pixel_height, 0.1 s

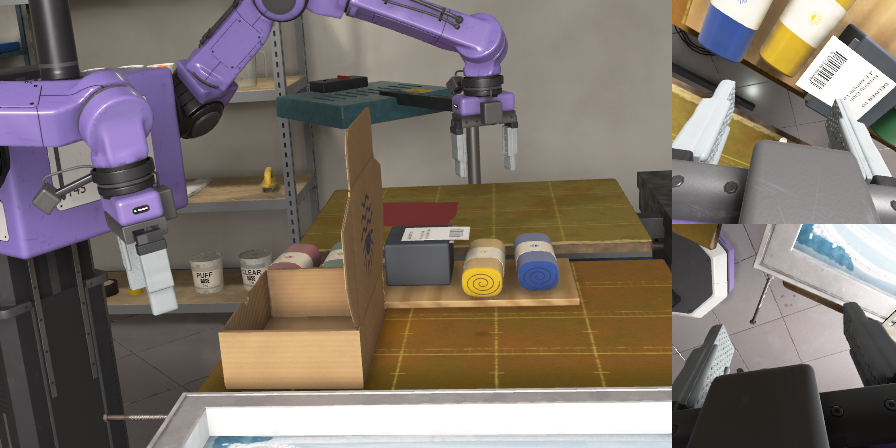R -242 330 989, 8 100 4, 44 0 -90, 94. L 229 327 1505, 0 100 0, -98 0 -22, 78. Base. Camera 527, -2 26 96, 100 8 0

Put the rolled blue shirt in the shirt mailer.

R152289196500500500500 L511197146500522500500 B500500500
